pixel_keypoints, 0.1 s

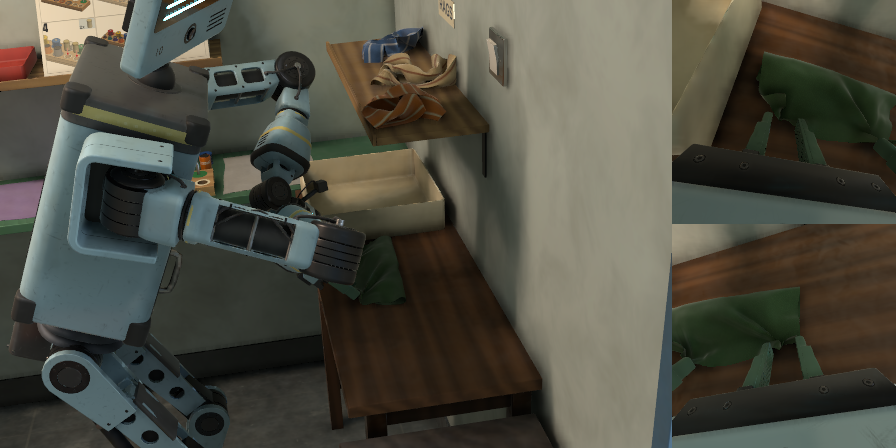R 31 131 1870, 73 55 40, 15 44 -88, 33. L 11 57 2016, 73 56 39, 14 44 -89, 33. Base. Camera 994, -8 -89 -45

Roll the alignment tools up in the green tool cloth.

R467533494505576495509595495 L460479495499536496496520496 B500500500
